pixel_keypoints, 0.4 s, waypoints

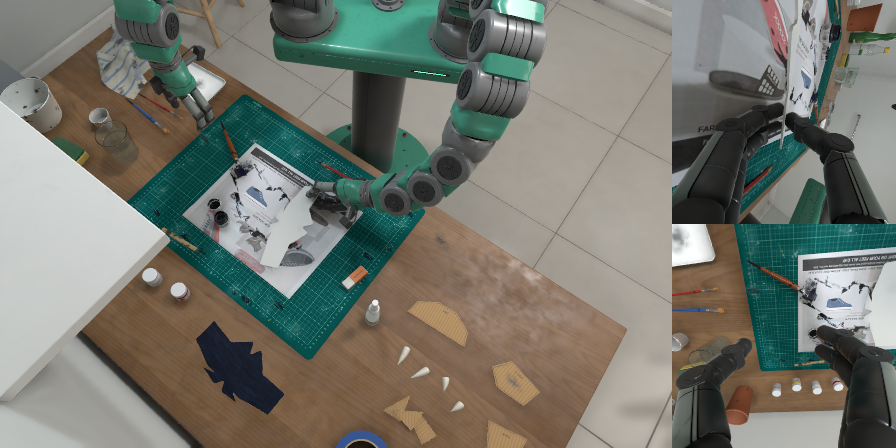R -316 -240 1030, 1 43 90, 79 55 -27, 71, tips 0 -45 146, 12 44 147, -12 43 146. L -52 -66 1140, -80 0 60, -52 -50 -69, 0, tips 0 9 146, 12 -7 148, -12 -8 147. Camera 1039, -1 -43 -90

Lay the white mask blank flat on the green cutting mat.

R335273500338317501369349499i500500500m500500500 L507442483463444490480463506t500523500i500473500m500473500
